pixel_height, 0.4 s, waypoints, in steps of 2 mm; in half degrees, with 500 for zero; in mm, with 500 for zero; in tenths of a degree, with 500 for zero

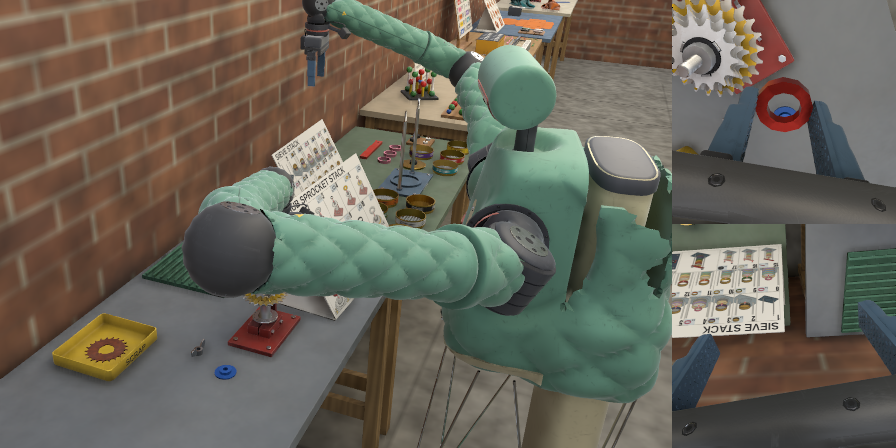R -38 477 1935, 0 100 0, -20 0 -98, 110. L -104 734 1220, 0 100 0, 42 0 -91, 41. Base. Camera 1738, 2 44 90, 100 -4 0

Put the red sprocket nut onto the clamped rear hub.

R315076630 L265257512500467500491 B500500500
